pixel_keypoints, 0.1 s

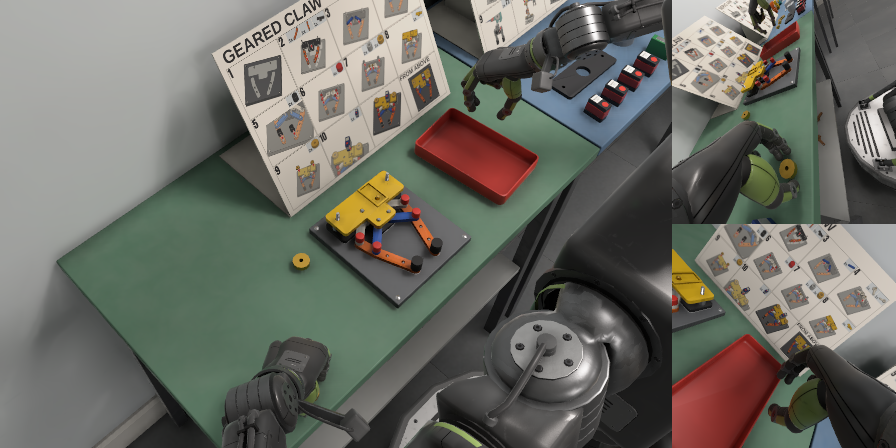R 268 -205 1163, 0 57 82, -86 -41 29, 36, tips 15 21 124, 23 72 126, 7 72 125, -10 40 66, -21 39 60. L -36 234 930, 1 58 82, -27 79 -55, 36, tips 15 -21 124, 23 -72 125, 6 -72 125, -10 -40 66, -21 -39 60. Base. Camera 915, 0 -57 -82

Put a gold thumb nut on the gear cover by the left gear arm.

R664246500666335499634316501t500500500i500500500m500500500r500500500l500500500 L468696504468778503479719505t500500500i501500500m500500500r500500499l500500500 B500500500
